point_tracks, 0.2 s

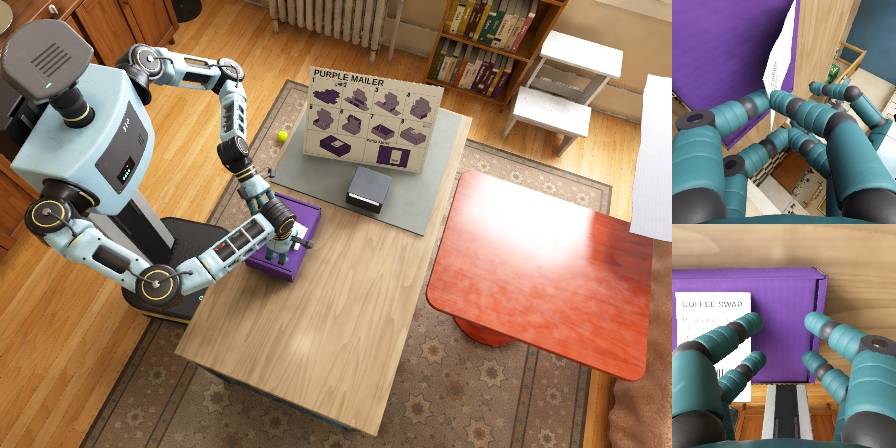R -151 74 1258, -5 42 90, -35 84 -41, 32, tips 18 -24 131, 19 24 131, -19 24 131, -19 -24 131. L -188 -14 1282, 44 86 27, 65 -10 -75, 0, tips 19 -5 126, 19 -15 128, -19 -1 129, -19 8 129. Base. Camera 2094, 5 -43 -90
0: (279.6, 231.9, 1.149)
1: (285.7, 241.2, 1.268)
2: (278.5, 256.8, 1.247)
3: (0.018, -0.024, 0.131)
4: (0.019, 0.024, 0.131)
5: (-0.019, 0.024, 0.131)
6: (-0.019, -0.024, 0.131)
10: (250.0, 181.5, 1.250)
11: (272.1, 217.6, 1.275)
12: (268.4, 218.4, 1.290)
13: (0.019, -0.005, 0.126)
14: (0.019, -0.015, 0.128)
15: (-0.019, -0.001, 0.129)
16: (-0.019, 0.008, 0.129)
base: (0.000, 0.000, 0.000)

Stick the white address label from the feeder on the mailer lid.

0: (287.8, 215.5, 1.193)
1: (293.2, 225.8, 1.313)
2: (286.3, 240.8, 1.291)
5: (-0.019, 0.025, 0.131)
10: (249.2, 184.0, 1.269)
11: (270.1, 219.9, 1.298)
12: (266.2, 220.4, 1.312)
13: (0.019, -0.022, 0.114)
14: (0.020, 0.017, 0.107)
15: (-0.019, 0.031, 0.102)
16: (-0.019, -0.027, 0.103)
